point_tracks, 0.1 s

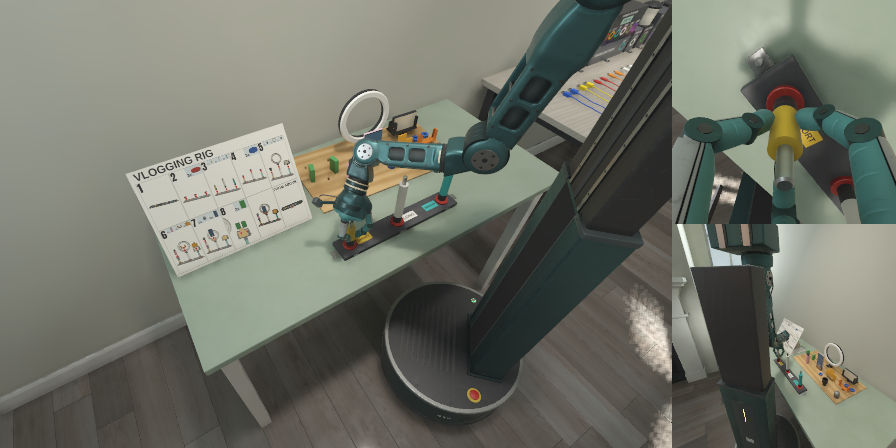R 44 25 1007, 1 66 75, 53 -64 56, 19, tips 0 -18 152, 17 10 152, -13 8 151. Base. Camera 846, 0 -65 -76
0: (351.8, 201.8, 0.917)
1: (347.0, 236.6, 0.996)
2: (354.0, 227.6, 1.018)
3: (0.000, -0.018, 0.152)
4: (0.017, 0.010, 0.152)
5: (-0.013, 0.008, 0.151)
base: (0.000, 0.000, 0.000)

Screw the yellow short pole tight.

0: (351.3, 201.2, 0.918)
1: (346.2, 235.8, 0.997)
2: (353.3, 227.1, 1.018)
3: (0.000, -0.019, 0.152)
4: (0.018, 0.010, 0.152)
5: (-0.014, 0.008, 0.151)
